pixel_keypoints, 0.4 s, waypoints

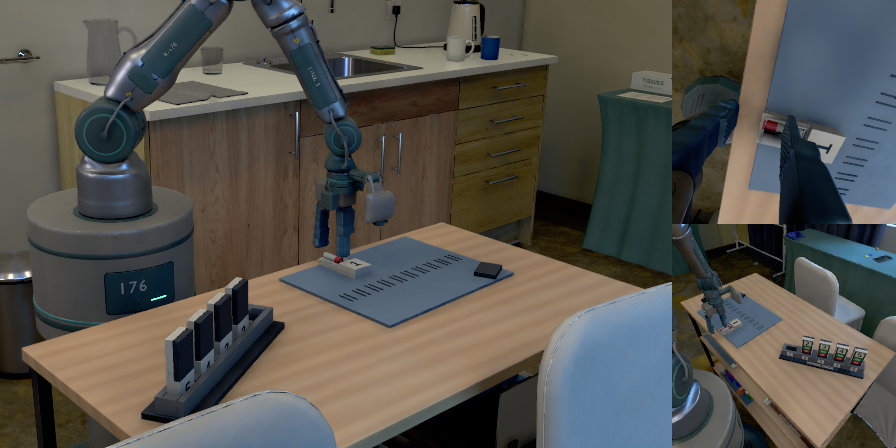R 11 57 1897, -1 96 29, 68 21 -70, 55. Base. Camera 697, 2 -95 -32

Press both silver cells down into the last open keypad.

R504450497492525497515538497 B500500500
